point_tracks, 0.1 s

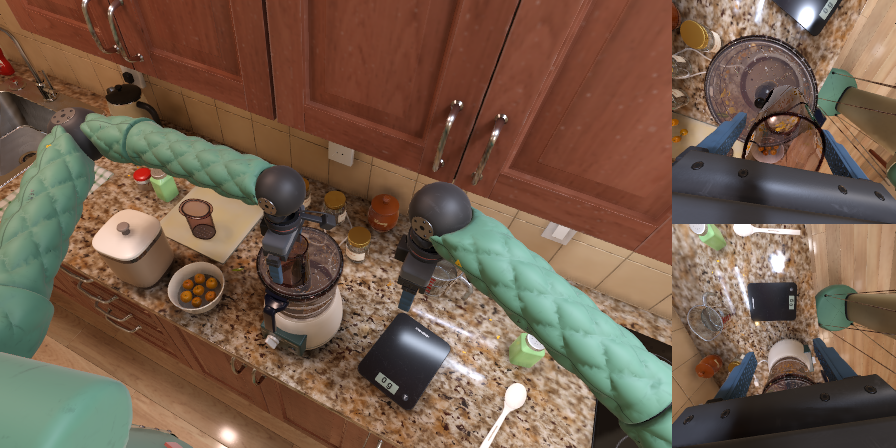R 142 112 758, -3 62 78, -44 69 -57, 78. L -103 70 880, -4 61 79, -30 75 -59, 100. Camera 1092, 3 -62 -79
0: (425.9, 246.7, 0.664)
1: (421.1, 264.2, 0.786)
2: (402.9, 306.0, 0.730)
10: (282.9, 221.3, 0.786)
11: (275.8, 279.3, 0.845)
12: (296.4, 234.4, 0.916)

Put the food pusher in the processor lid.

0: (425.7, 246.3, 0.664)
1: (421.0, 263.9, 0.786)
2: (402.8, 305.7, 0.730)
10: (282.3, 217.4, 0.778)
11: (275.2, 276.2, 0.837)
12: (296.0, 231.2, 0.908)
